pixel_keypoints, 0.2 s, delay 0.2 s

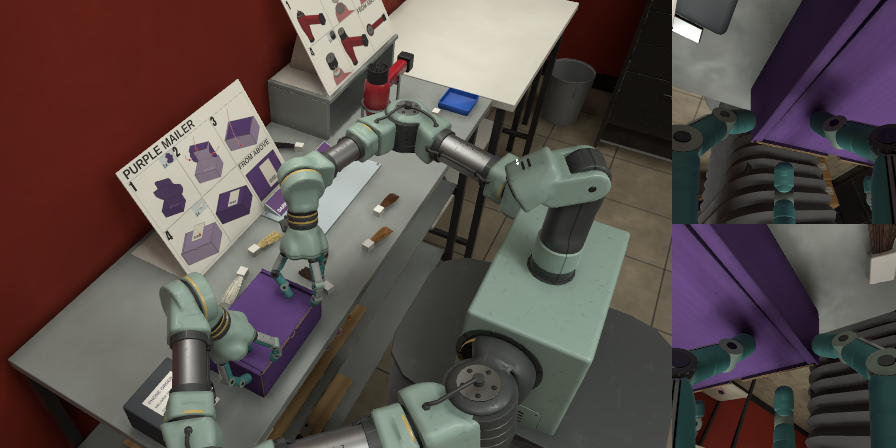R -60 138 1224, 2 92 39, 100 -1 -3, 53, tips 0 -35 146, 30 17 146, -30 17 147. L -150 250 1111, 33 55 77, -53 -57 63, 52, tips 0 33 146, 30 -17 147, -30 -17 146. Base. Camera 1849, 0 -71 -70

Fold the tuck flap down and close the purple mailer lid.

R467502492449585489487584493t500500500i500500500m500500500 L377660461401672468420718466t500503501i500499500m501500500 B500500500
